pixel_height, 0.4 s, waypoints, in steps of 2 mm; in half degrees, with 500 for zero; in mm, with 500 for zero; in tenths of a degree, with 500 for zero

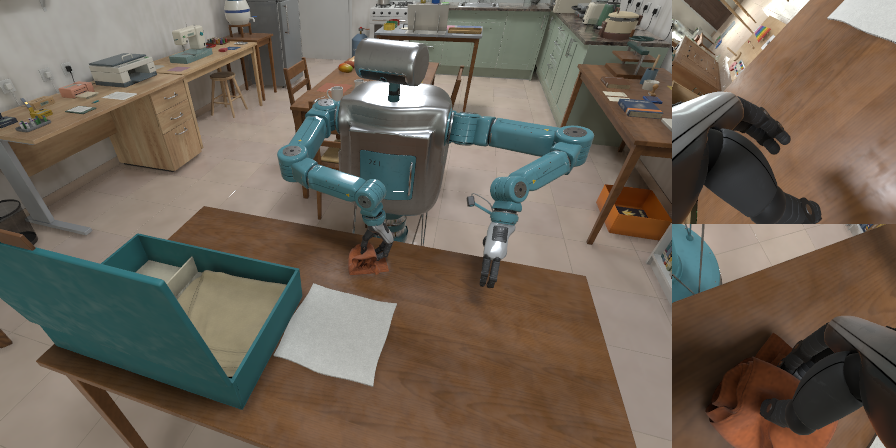R 82 753 849, -47 89 -1, 89 47 2, 15, tips 15 32 124, 21 62 125, 4 62 125. L 377 690 693, 0 100 0, 32 0 95, 64, tips 15 -7 124, 21 -86 125, 4 -86 126. Base. Camera 1592, -1 60 80, 100 2 0

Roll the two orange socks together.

R372252420501500479517t500492500i500508500m500508500 L485271451500500500501t500500500i500500500m500500500
